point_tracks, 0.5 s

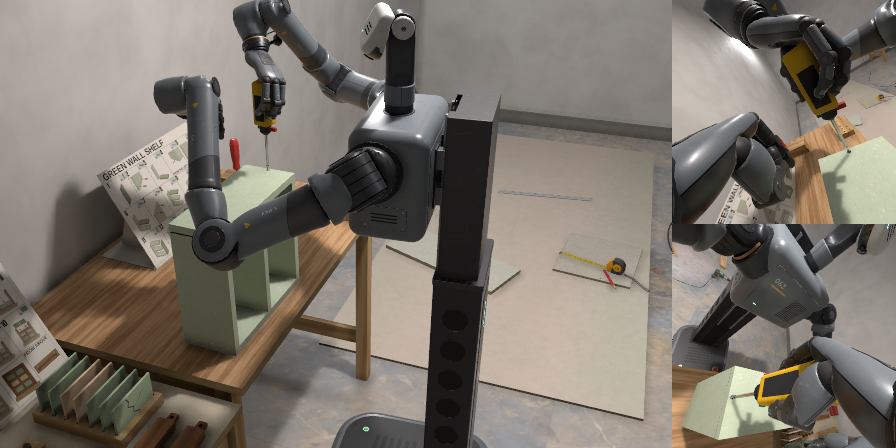R -169 -274 1766, -22 91 34, 61 40 -68, 39, tips 16 19 123, 26 71 125, 6 77 125, -14 63 120. L -282 -214 1761, 15 69 70, -14 72 -68, 0, tips 23 -44 81, 23 -47 124, 6 -44 75, -13 -40 67. Base. Camera 1092, -1 -88 -48
0: (273.9, 59.3, 1.725)
1: (257.7, 105.2, 1.786)
2: (271.1, 112.4, 1.746)
3: (0.016, 0.019, 0.123)
4: (0.026, 0.071, 0.125)
5: (0.006, 0.077, 0.125)
6: (-0.014, 0.063, 0.120)
10: (202.9, 92.6, 1.677)
11: (215.9, 136.3, 1.754)
12: (218.0, 131.0, 1.768)
13: (0.023, -0.044, 0.081)
14: (0.023, -0.047, 0.124)
15: (0.006, -0.044, 0.075)
16: (-0.013, -0.040, 0.067)
base: (0.000, 0.000, 0.000)

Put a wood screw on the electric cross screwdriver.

0: (273.1, 63.0, 1.730)
1: (259.0, 109.6, 1.786)
2: (268.9, 115.0, 1.756)
3: (0.025, 0.075, 0.094)
4: (0.023, 0.035, 0.110)
5: (0.006, 0.057, 0.119)
6: (-0.014, 0.059, 0.119)
10: (202.3, 92.7, 1.678)
11: (215.4, 136.5, 1.755)
12: (217.5, 131.1, 1.769)
13: (0.023, -0.045, 0.081)
14: (0.024, -0.047, 0.124)
